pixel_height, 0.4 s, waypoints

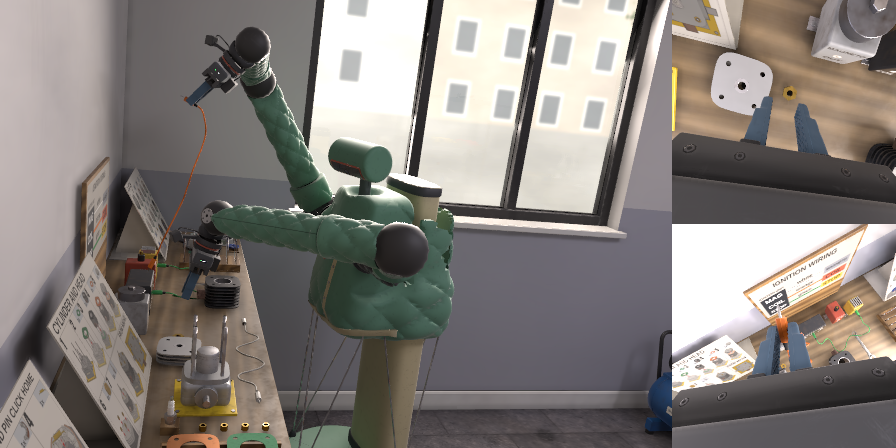R -356 102 1642, -68 73 5, 8 1 100, 11. L -314 573 1516, -31 95 -7, -21 0 98, 28. Camera 715, 3 23 97, 99 -12 0

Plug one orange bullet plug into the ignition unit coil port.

R201127546500500500489 L186291142500500500500
